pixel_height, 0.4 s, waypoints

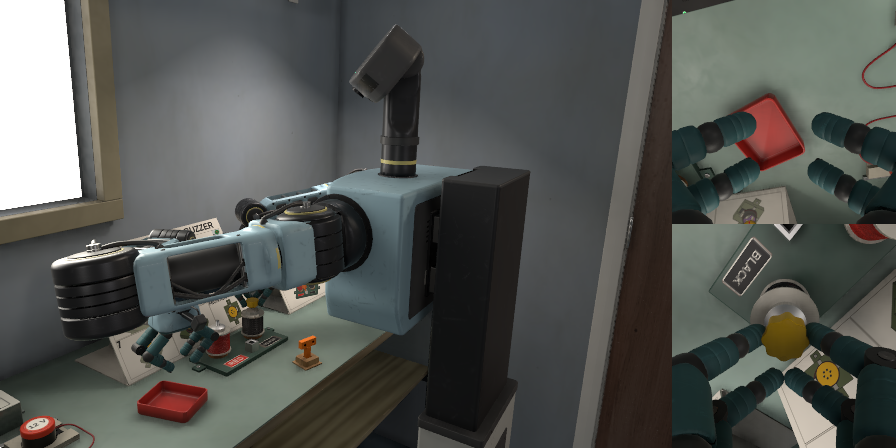R -196 518 1263, 0 100 0, -99 0 -16, 24, tips 18 -19 129, 19 21 131, -19 8 127, -19 -8 127. L -270 490 870, 0 100 0, -71 -1 -70, 32, tips 19 24 109, 19 -24 109, -19 -24 110, -19 24 109. Base. Camera 622, 1 24 97, 100 -3 0

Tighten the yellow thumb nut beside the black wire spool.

R254298104500524500484t500514495i500475490m500489495r500511495 L177366132500500500499t500500500i500500500m500500500r500500500 B500500500
